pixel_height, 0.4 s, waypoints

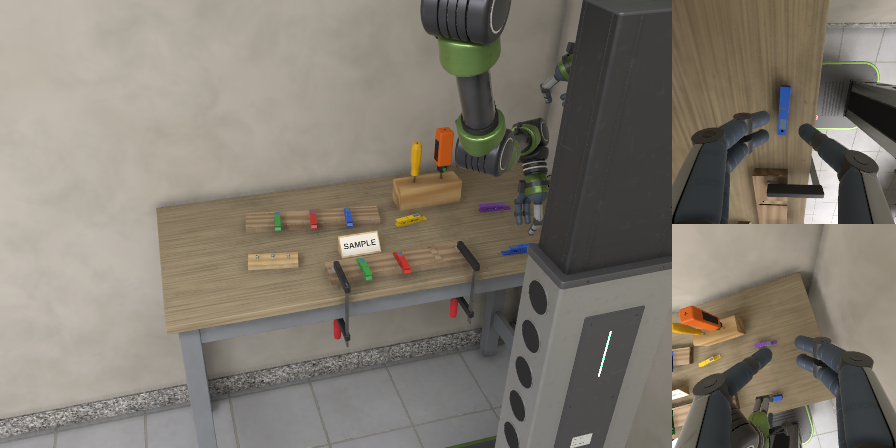R 573 677 1676, -8 87 49, 100 6 6, 25, tips 0 -22 145, 12 20 146, -12 21 146. L 490 950 1496, -1 100 3, 16 3 -99, 31, tips 0 25 146, 12 -24 147, -12 -24 147. Base. Camera 1038, 0 53 85, 100 1 0

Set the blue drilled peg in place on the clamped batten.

R557098360500500500501t500500500i500499500m500500500 L522244023500499499500t500500500i500500500m500500500 B500500500
